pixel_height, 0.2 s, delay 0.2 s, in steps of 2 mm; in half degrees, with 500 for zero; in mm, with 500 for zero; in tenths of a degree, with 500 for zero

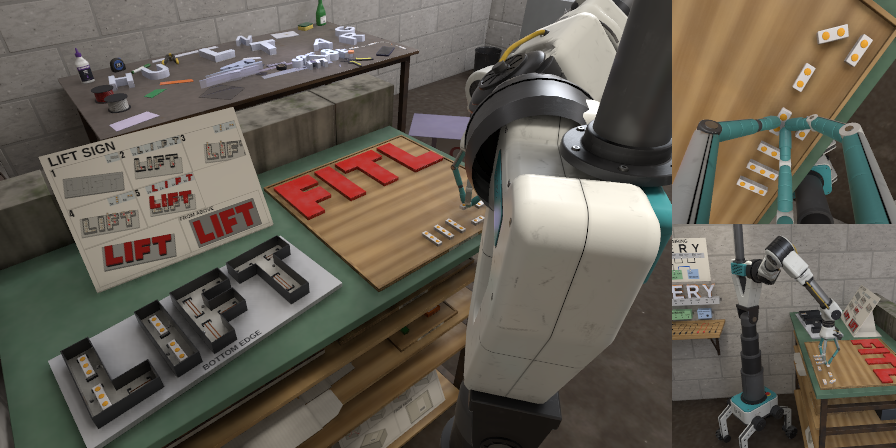R 308 642 920, 0 100 0, 59 0 -81, 4, tips 0 -12 199, 6 5 197, -5 5 197. Base. Camera 1549, -2 60 80, 100 3 0

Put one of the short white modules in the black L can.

R462196466500500500496t500506498i495496498m504495498 B500500500
